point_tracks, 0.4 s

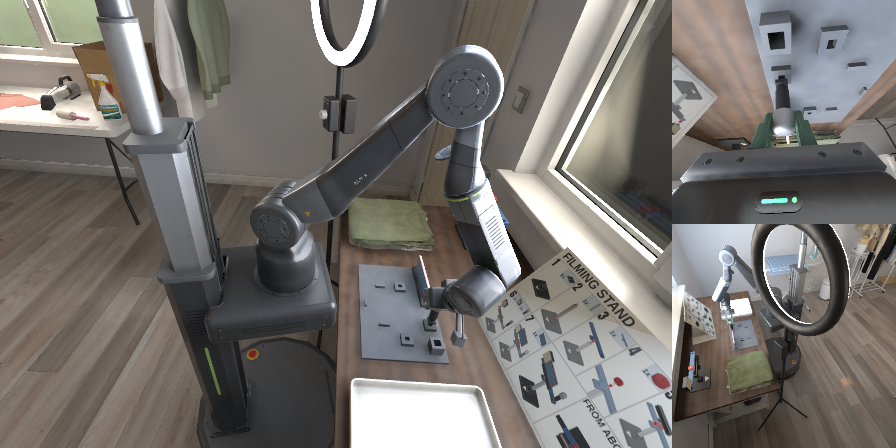R 262 206 836, -3 33 94, -100 -6 -1, 29. Base. Camera 743, 6 -81 -59
0: (454.1, 297.6, 0.723)
1: (445.9, 303.4, 0.836)
2: (427.0, 302.3, 0.836)
base: (0.000, 0.000, 0.000)

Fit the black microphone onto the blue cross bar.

0: (455.8, 292.6, 0.713)
1: (441.7, 298.8, 0.827)
2: (433.8, 298.3, 0.826)
